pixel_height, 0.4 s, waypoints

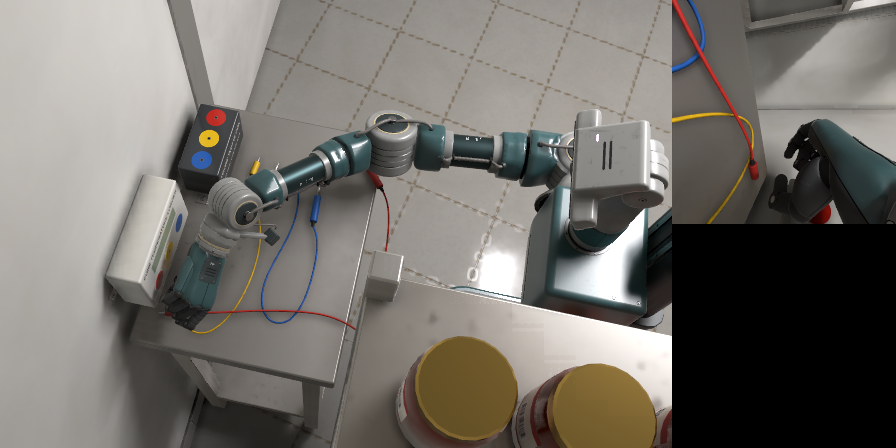R -245 1157 360, -69 71 -16, 12 -10 -99, 12, tips 17 28 106, 18 66 108, 6 44 75, -10 40 66, -21 40 59. Base. Camera 1211, 3 91 41, 100 -3 0

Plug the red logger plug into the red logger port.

R172311042512495504499t500500500i500501500m500500500r500501499l499500499 B500500500
